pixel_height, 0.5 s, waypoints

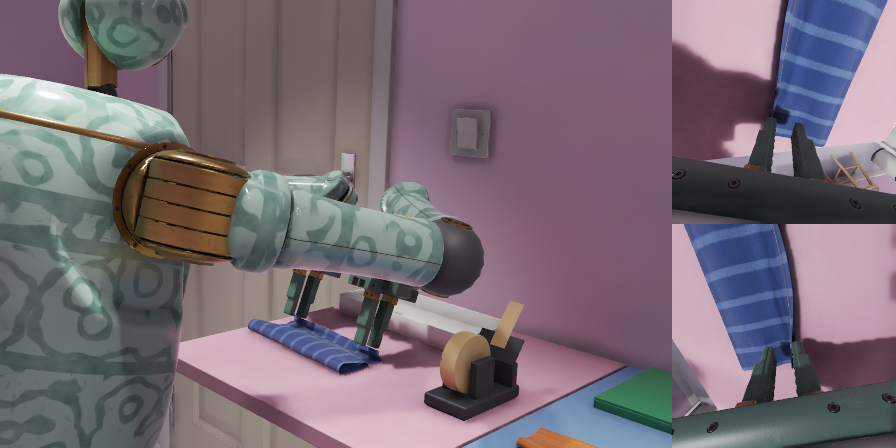R 63 381 1130, -27 94 -21, 74 34 59, 19. L -56 382 1279, -27 94 -21, -73 -34 -60, 19. Base. Camera 414, 1 18 98, 100 -3 0

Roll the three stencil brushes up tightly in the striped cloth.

R369336035 L298307034501500500500 B500500500
